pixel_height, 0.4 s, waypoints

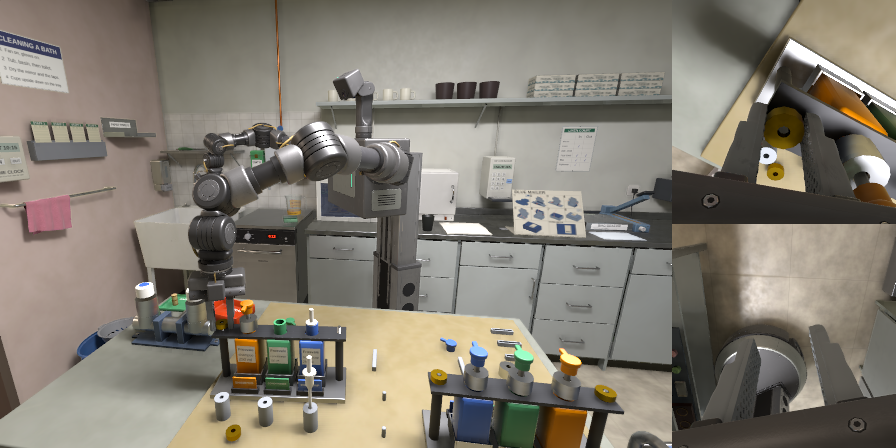R -559 300 1531, 0 100 -1, -12 1 99, 38. L -254 394 652, 0 100 0, 97 0 23, 26. Base. Camera 553, 0 25 97, 100 0 0

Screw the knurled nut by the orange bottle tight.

R217204253500500500500 L221322160500500500512 B500500500
